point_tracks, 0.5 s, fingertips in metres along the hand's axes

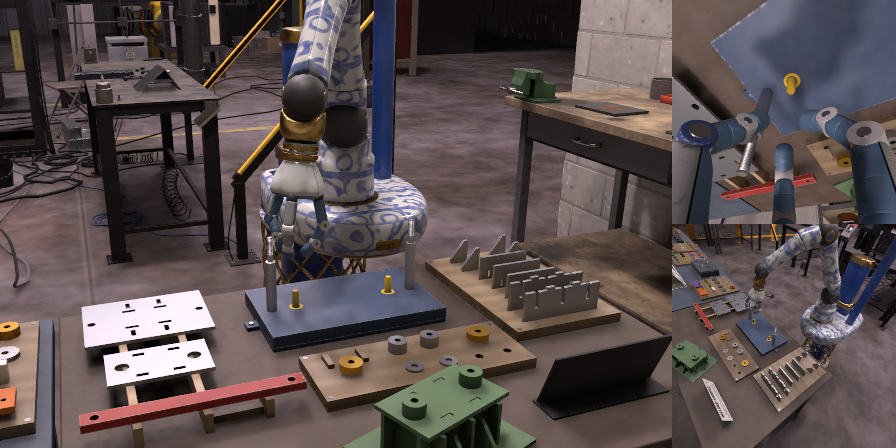R -73 41 1199, -9 98 17, 78 18 -59, 30, tips 0 -23 146, 20 12 146, -20 12 147. Base. Camera 1388, 0 -94 -33
0: (297.2, 176.4, 1.178)
1: (280.5, 244.2, 1.214)
2: (302.7, 250.1, 1.184)
3 thumb: (0.000, -0.023, 0.146)
4 index: (0.020, 0.012, 0.146)
5 middle: (-0.020, 0.012, 0.147)
base: (0.000, 0.000, 0.000)

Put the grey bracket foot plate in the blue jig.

0: (246.7, 134.2, 1.223)
1: (240.6, 205.2, 1.233)
2: (257.8, 202.1, 1.195)
3 thumb: (0.000, -0.024, 0.146)
4 index: (0.021, 0.012, 0.146)
5 middle: (-0.021, 0.012, 0.147)
